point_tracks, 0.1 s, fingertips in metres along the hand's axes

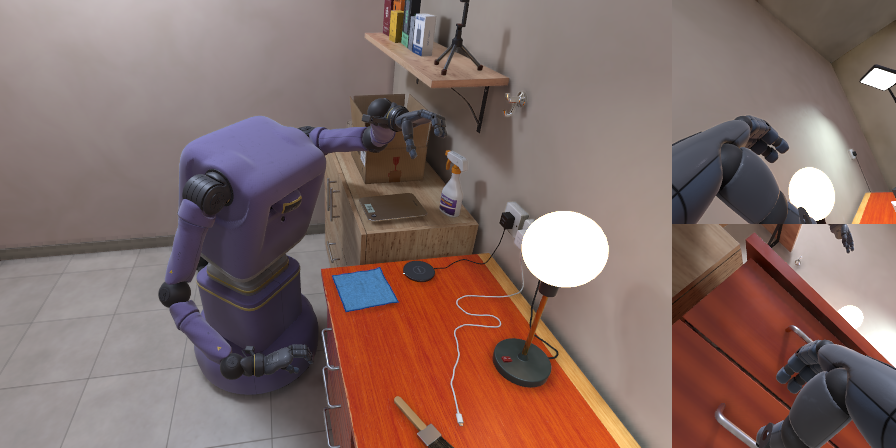R -101 417 1238, 72 51 47, 68 -67 -31, 48, tips 17 9 106, 26 72 106, 7 72 106. L 213 -192 977, 26 89 -38, -60 46 65, 70, tips 17 3 106, 26 -83 107, 7 -83 107. Camera 1224, 1 -84 -54
0: (269.2, 348.1, 1.181)
1: (293.8, 369.1, 1.249)
2: (308.6, 356.4, 1.228)
3 thumb: (0.017, 0.009, 0.106)
4 index: (0.026, 0.072, 0.106)
5 middle: (0.007, 0.072, 0.106)
10: (408.4, 102.1, 1.023)
11: (411.4, 152.4, 1.007)
12: (439.9, 129.9, 0.948)
13 thumb: (0.017, 0.003, 0.106)
14 index: (0.026, -0.083, 0.107)
15 middle: (0.007, -0.083, 0.107)

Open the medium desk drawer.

0: (269.7, 352.6, 1.192)
1: (294.0, 373.2, 1.259)
2: (308.8, 360.6, 1.238)
3 thumb: (0.016, 0.008, 0.106)
10: (407.0, 109.0, 1.033)
11: (410.0, 159.0, 1.017)
12: (438.1, 137.0, 0.958)
13 thumb: (0.017, 0.002, 0.105)
15 middle: (0.007, -0.084, 0.107)
